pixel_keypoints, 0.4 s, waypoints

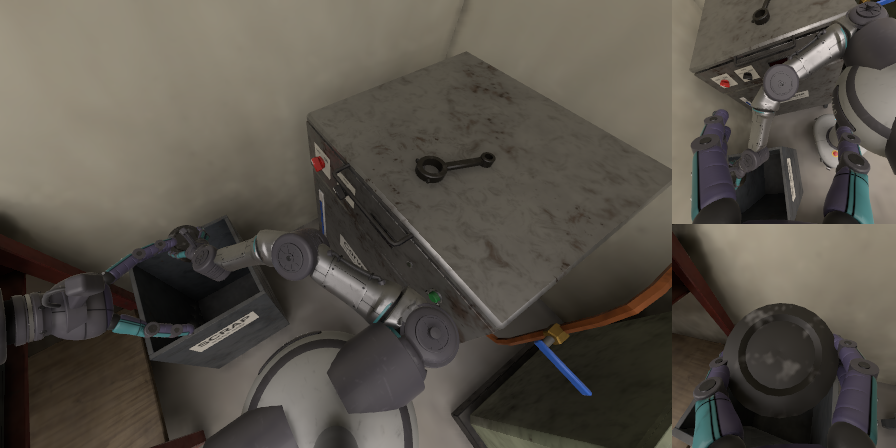R -385 44 682, -71 -24 66, 62 -65 43, 75, tips 0 -47 96, 8 40 97, -8 39 97. L -181 70 294, 58 -4 82, 34 92 -19, 83, tips 0 50 96, 8 -49 97, -8 -49 97. Camera 1391, 0 -52 -85

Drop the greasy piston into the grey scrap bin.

R369545499335544496368504501t500498500i500509499m500510500 L167649504
